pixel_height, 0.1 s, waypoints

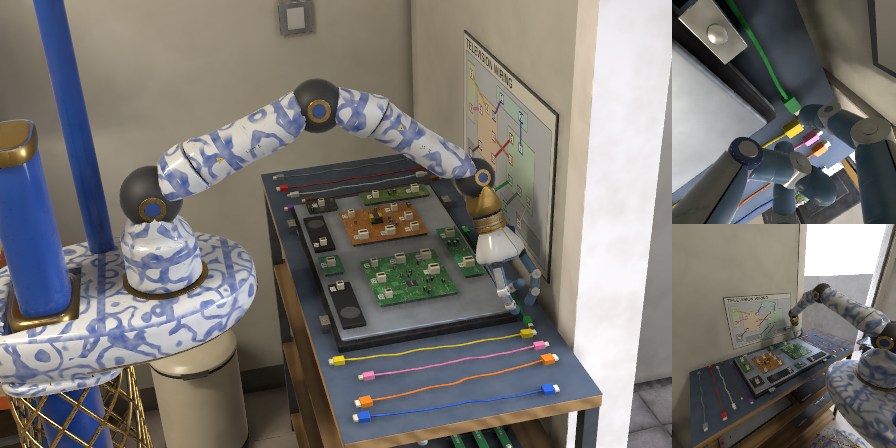R 277 1012 1469, 28 90 -33, 57 -43 -70, 33, tips 0 28 101, 20 11 147, -19 11 147. Base. Camera 1053, -3 49 87, 100 6 0

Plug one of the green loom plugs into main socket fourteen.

R517304036501500499500t500501502i500500500m500500500 B500500500
